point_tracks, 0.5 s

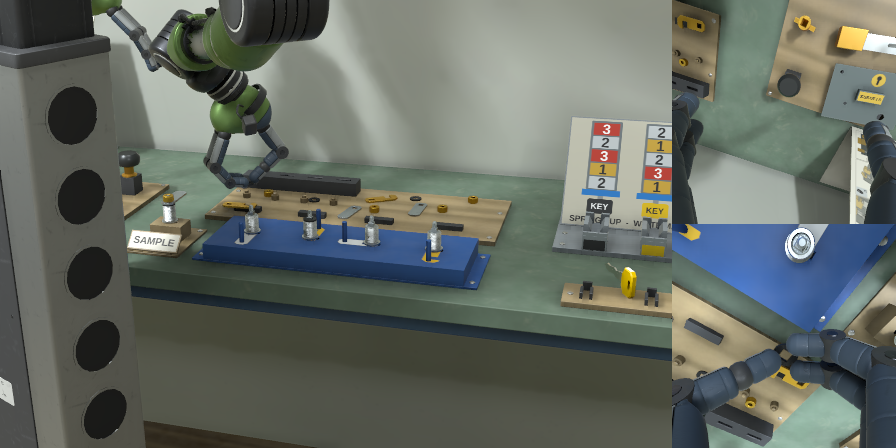R -131 -59 1529, 7 92 38, -94 19 -29, 5, tips 0 -11 129, 12 10 130, -12 11 130. L -364 -252 1630, 16 93 33, -98 11 15, 126, tips 0 75 145, 12 -74 147, -12 -74 147. Base. Camera 552, -1 -94 -35
0: (239.1, 106.8, 1.484)
1: (255.6, 182.3, 1.533)
2: (239.9, 185.3, 1.526)
3: (0.000, -0.011, 0.129)
4: (0.012, 0.010, 0.130)
5: (-0.012, 0.011, 0.130)
10: (90.6, -8.9, 1.590)
11: (65.8, 72.4, 1.641)
12: (152.0, 59.9, 1.619)
13: (0.000, 0.075, 0.145)
14: (0.012, -0.074, 0.147)
15: (-0.012, -0.074, 0.147)
base: (0.000, 0.000, 0.000)

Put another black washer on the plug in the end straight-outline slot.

0: (238.5, 120.4, 1.415)
1: (257.4, 198.4, 1.464)
2: (244.1, 201.6, 1.458)
3: (0.000, -0.005, 0.125)
4: (0.012, 0.007, 0.128)
5: (-0.012, 0.006, 0.128)
10: (90.7, -9.0, 1.589)
11: (65.8, 72.3, 1.641)
12: (152.1, 59.9, 1.618)
